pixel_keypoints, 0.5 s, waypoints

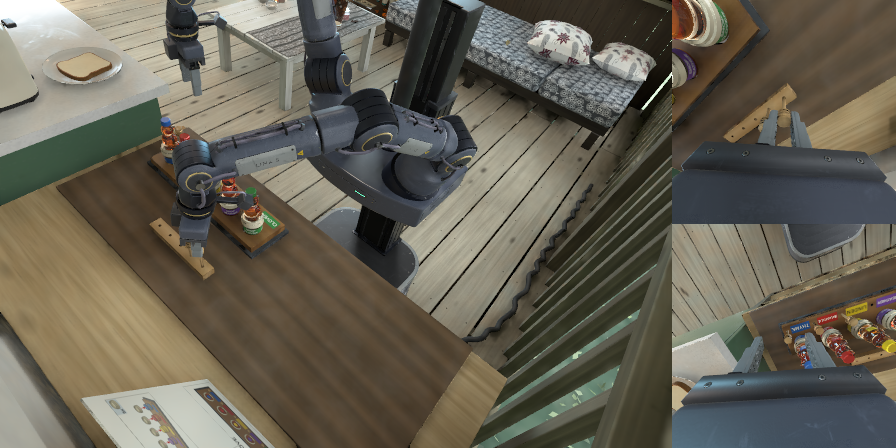R -363 -353 1004, -13 64 76, 55 68 -48, 60. L -286 47 828, -23 64 73, 7 76 -64, 18. Base. Camera 1577, 13 -64 -75

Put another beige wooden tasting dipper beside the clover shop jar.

R348219500 L379363420379447430379430425 B500500500
